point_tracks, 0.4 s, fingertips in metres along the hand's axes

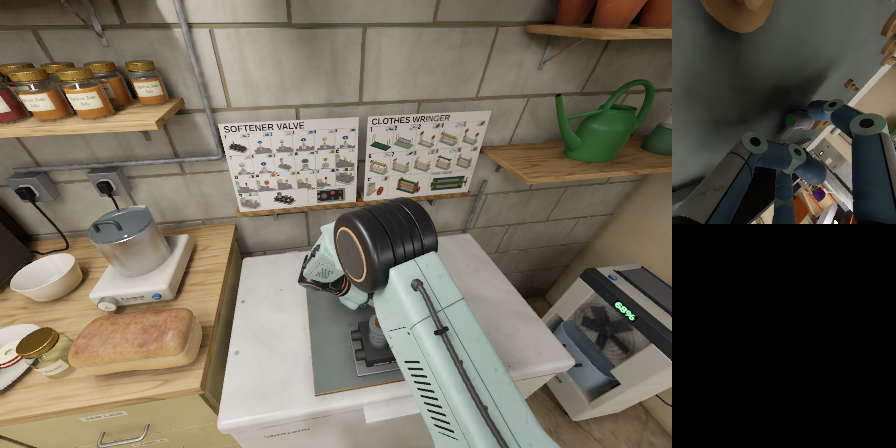R 124 235 792, 70 46 55, 69 -64 -34, 49, tips 0 28 102, 30 17 147, -30 17 147. Base. Camera 704, 0 -78 -63
0: (349.7, 288.7, 0.725)
1: (367.9, 307.6, 0.803)
2: (385.1, 295.2, 0.780)
3 thumb: (0.000, 0.028, 0.102)
4 index: (0.030, 0.017, 0.147)
5 middle: (-0.030, 0.017, 0.147)
base: (0.000, 0.000, 0.000)

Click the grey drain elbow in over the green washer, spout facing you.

0: (349.0, 289.4, 0.729)
1: (367.0, 308.4, 0.808)
2: (384.2, 296.4, 0.784)
3 thumb: (0.000, 0.029, 0.103)
